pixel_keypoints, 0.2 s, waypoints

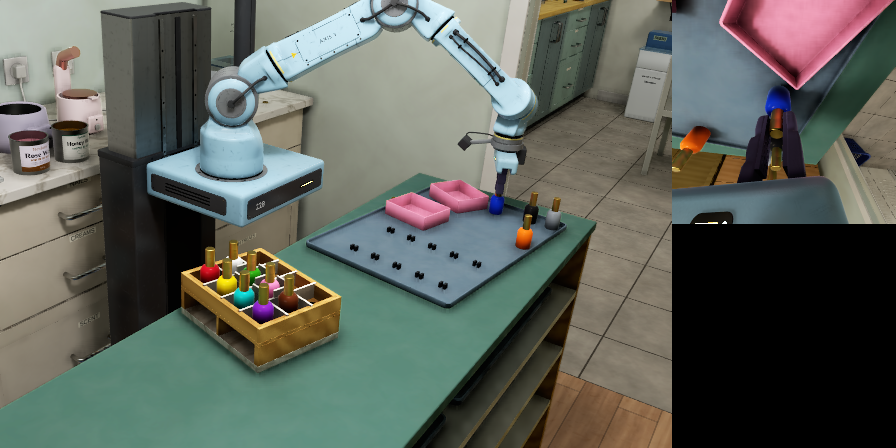R 367 -87 1652, -8 91 41, 14 -40 91, 14. Base. Camera 1524, 7 -91 -41

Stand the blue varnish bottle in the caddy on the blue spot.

R660340469652422474652417467 B500500500
